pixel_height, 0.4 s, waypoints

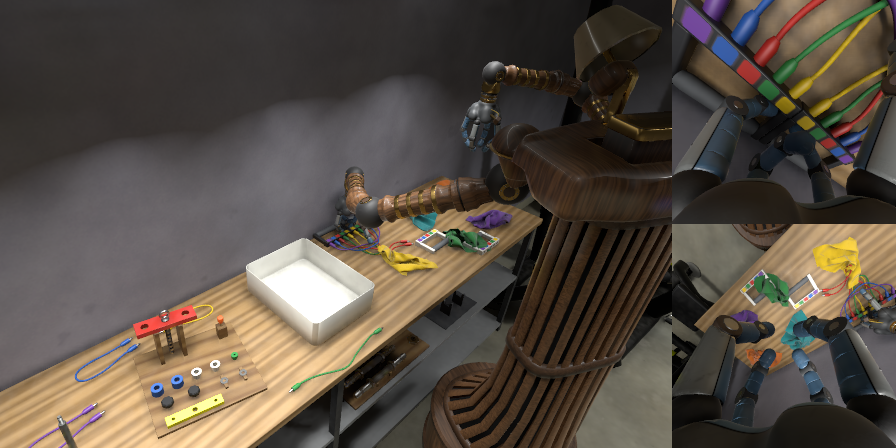R 597 684 1682, 0 100 0, -79 0 62, 44, tips 0 -32 178, 31 0 179, 0 31 178, -32 0 179. L 106 1148 1746, -6 100 6, 69 9 -72, 105, tips 0 150 153, 25 0 178, 0 26 114, -24 0 177. Base. Camera 1170, 3 54 84, 100 -5 0

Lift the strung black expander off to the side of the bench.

R476144486500500500501t500500500i500500500m500500500r500500500 L345227022500500500501t500500500i488500497m500500499r517500491 B500500500
